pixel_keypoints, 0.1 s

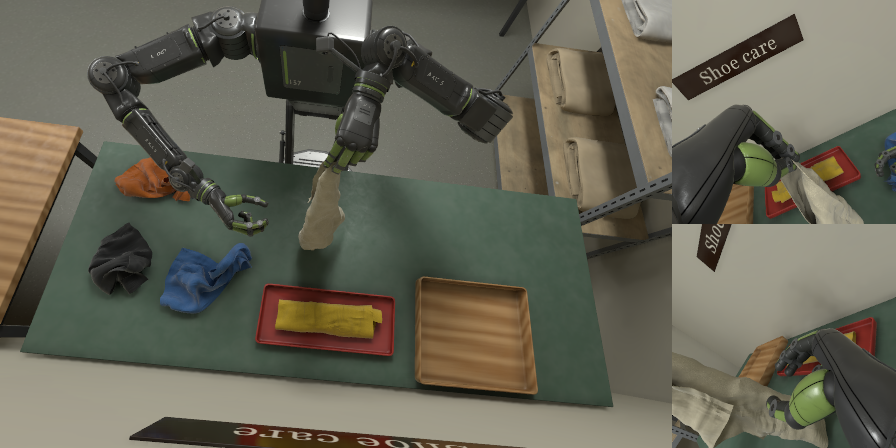R -188 -28 825, 98 -1 20, 7 95 -31, 33, tips 15 24 124, 23 71 125, 6 72 125, -10 40 66, -21 39 59. L -7 -119 638, -37 59 72, 6 -76 65, 0, tips 15 -41 125, 24 -46 124, 6 -50 127, -10 -43 56, -22 -42 51. Base. Camera 1005, 8 -33 -94

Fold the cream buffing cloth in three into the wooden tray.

R387494485434469491437502489t500497501i500502500m500501500r500501500l500500501 L520334500496403503495415497t505460476i492517491m497521486r500501501l501501500 B500500500
